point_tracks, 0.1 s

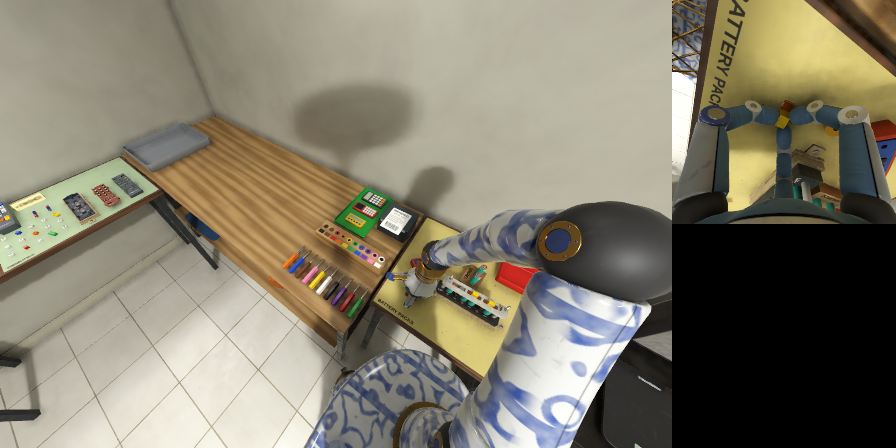R 248 235 736, 1 63 77, 61 -62 50, 15, tips 0 -15 133, 14 8 132, -13 7 132. Base. Camera 1504, 0 -63 -77
0: (421.2, 278.3, 0.643)
1: (408.2, 298.6, 0.728)
2: (412.8, 290.3, 0.745)
3: (0.000, -0.015, 0.133)
4: (0.014, 0.008, 0.132)
5: (-0.013, 0.007, 0.132)
base: (0.000, 0.000, 0.000)

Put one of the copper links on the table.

0: (421.3, 278.2, 0.643)
1: (408.0, 299.0, 0.726)
2: (413.1, 289.8, 0.746)
3: (0.000, -0.017, 0.132)
4: (0.015, 0.009, 0.132)
5: (-0.015, 0.008, 0.131)
